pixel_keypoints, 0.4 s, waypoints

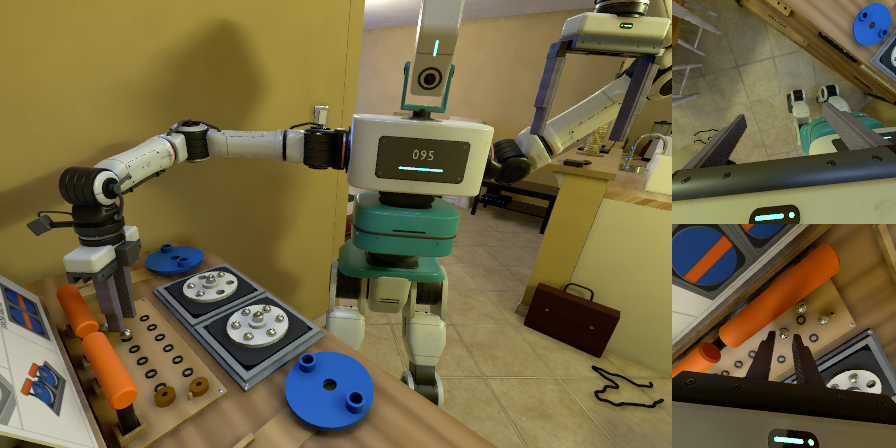R -406 179 597, -6 92 38, -5 -38 92, 28. L 416 -160 540, -7 93 37, -100 -8 0, 128. Base. Camera 1272, 7 -93 -37

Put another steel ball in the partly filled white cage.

R275557503281653502295628502 L766243500 B500500500
